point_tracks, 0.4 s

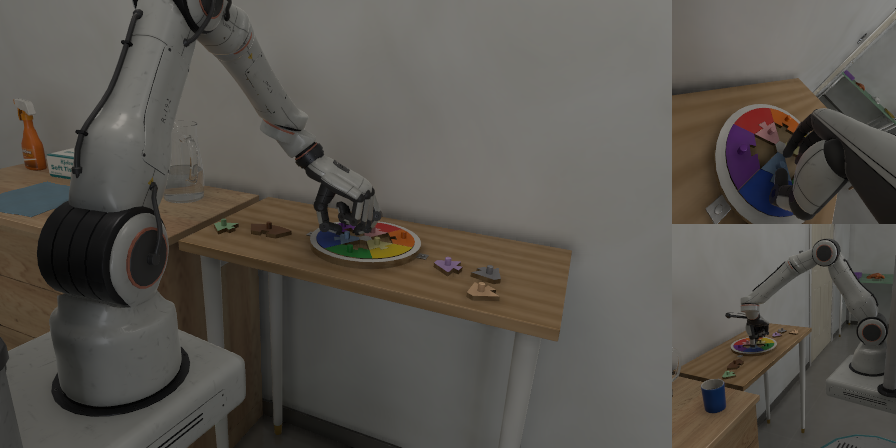R 27 27 1196, 0 94 34, 100 3 -8, 10, tips 24 44 155, 25 89 157, 9 61 101, -14 58 88, -31 55 80. Base. Camera 469, 2 -94 -35
0: (347.4, 183.6, 1.155)
1: (340.2, 234.6, 1.198)
2: (353.6, 235.1, 1.195)
3: (0.024, 0.044, 0.155)
4: (0.025, 0.089, 0.157)
5: (0.009, 0.061, 0.101)
6: (-0.014, 0.058, 0.088)
7: (-0.031, 0.055, 0.080)
base: (0.000, 0.000, 0.000)

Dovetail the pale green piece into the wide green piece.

0: (340.9, 170.7, 1.150)
1: (334.0, 222.6, 1.192)
2: (347.3, 222.7, 1.191)
4: (0.025, 0.089, 0.156)
5: (0.009, 0.061, 0.105)
6: (-0.014, 0.058, 0.093)
7: (-0.030, 0.055, 0.084)
